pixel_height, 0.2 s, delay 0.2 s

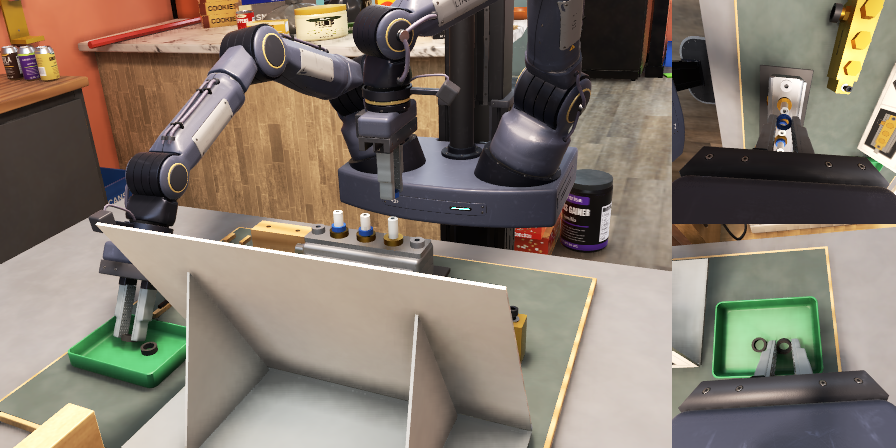R -330 507 813, -21 85 -49, -91 0 41, 21. L 54 366 935, 0 100 0, -44 0 -90, 21. Base. Camera 542, -3 41 91, 100 8 0

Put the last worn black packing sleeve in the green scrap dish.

R130330036500500500511 L390187176500500500479 B500500500
